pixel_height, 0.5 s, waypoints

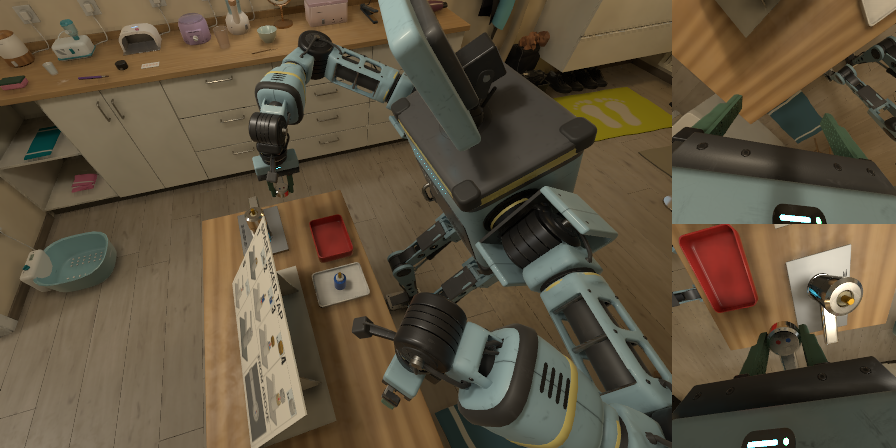R -175 639 610, -2 100 1, -95 -1 -30, 41. L 103 585 120, 0 100 0, 57 0 82, 110. Base. Camera 825, -2 80 60, 100 3 0

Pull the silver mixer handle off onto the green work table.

R319202064500502499489 L404368239
